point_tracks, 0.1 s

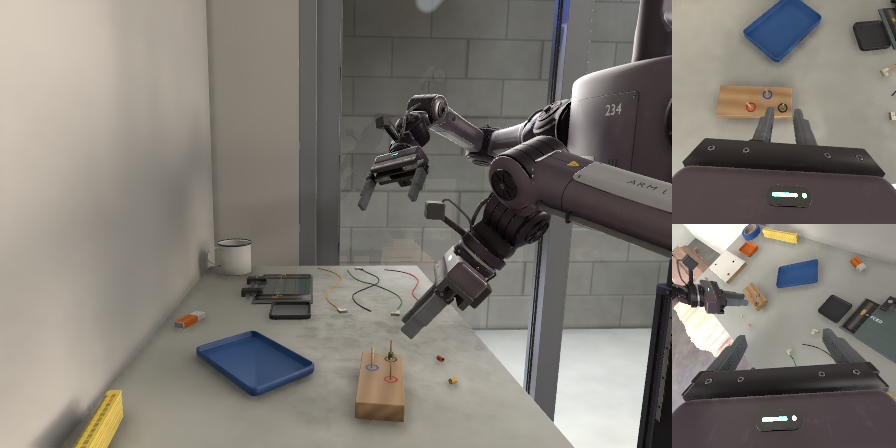R 103 -50 940, -33 76 -56, -76 13 63, 110. L 108 142 668, -63 74 24, 18 -16 97, 27. Camera 330, 1 -99 -17
0: (401.4, 157.3, 1.007)
1: (414.4, 192.5, 0.899)
2: (360.4, 202.9, 0.981)
10: (469.3, 261.9, 0.639)
11: (411.1, 316.4, 0.691)
12: (410.5, 328.6, 0.645)

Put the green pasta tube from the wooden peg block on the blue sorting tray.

0: (401.8, 157.0, 1.005)
1: (414.8, 192.3, 0.898)
2: (360.7, 202.6, 0.980)
10: (468.4, 266.0, 0.640)
11: (410.3, 319.9, 0.692)
12: (409.7, 332.5, 0.646)
